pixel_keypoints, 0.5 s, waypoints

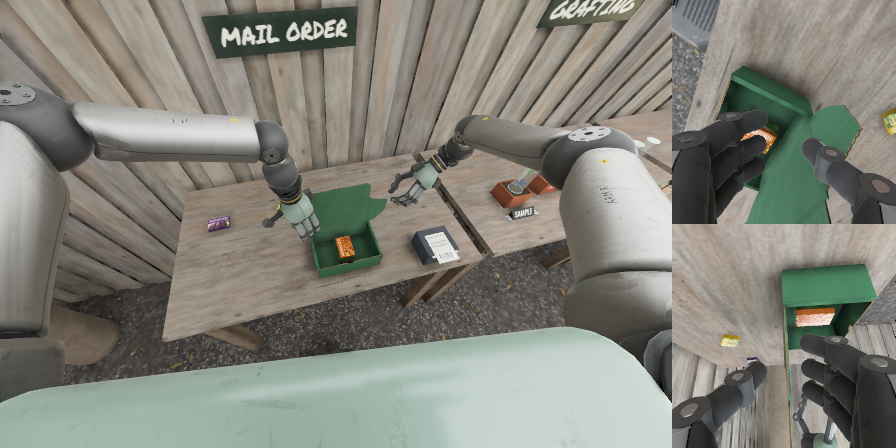R 206 -101 775, -69 54 48, 25 80 -54, 28, tips 0 -24 145, 23 22 147, 0 22 147, -23 22 147. L -98 8 682, 9 52 85, -62 -64 46, 29, tips 0 24 144, 23 -22 146, 0 -23 146, -23 -23 146. Base. Head -6 55. Camera 782, 0 -57 -82

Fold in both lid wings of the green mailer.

R589421501555449497560461505t500500500i500500500m500500500r500500500 L443437522456470516458484518t500499500i500501500m500501500r500501500 B500500500
